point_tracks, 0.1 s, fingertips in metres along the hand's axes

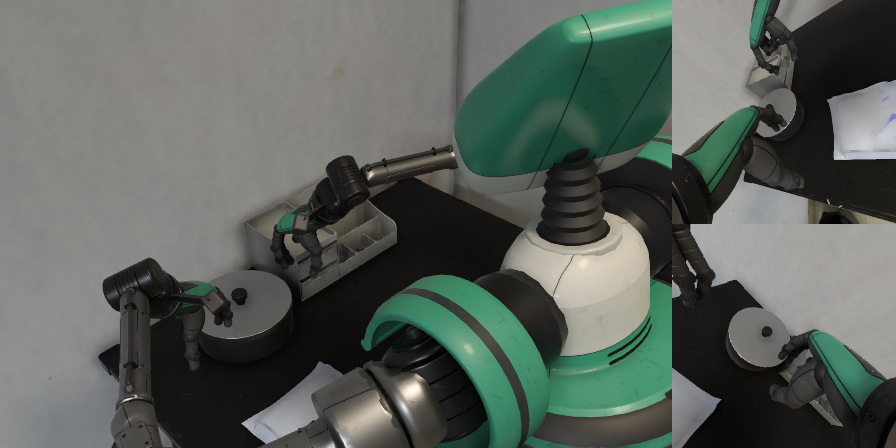R -63 73 1232, 7 82 56, -82 -28 50, 42, tips 15 18 124, 23 75 125, 7 75 125, -10 40 66, -22 39 59. L -199 182 1099, 8 82 57, -32 56 -76, 83, tips 15 3 125, 24 -95 125, 6 -96 125, -10 -40 66, -21 -40 59. Base. Camera 1679, -7 -82 -57
0: (292.2, 207.6, 1.164)
1: (313.3, 270.1, 1.216)
2: (285.4, 259.2, 1.247)
3 thumb: (0.015, 0.018, 0.124)
4 index: (0.023, 0.075, 0.125)
5 middle: (0.007, 0.075, 0.125)
6 ring: (-0.010, 0.040, 0.066)
7 little: (-0.022, 0.039, 0.059)
10: (193.1, 279.6, 1.030)
11: (192.4, 362.2, 1.059)
12: (222.3, 316.9, 1.138)
13 thumb: (0.015, 0.003, 0.125)
14 index: (0.024, -0.095, 0.125)
15 middle: (0.006, -0.096, 0.125)
16 ring: (-0.010, -0.040, 0.066)
17 little: (-0.021, -0.040, 0.059)
base: (0.000, 0.000, 0.000)

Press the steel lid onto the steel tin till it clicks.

done
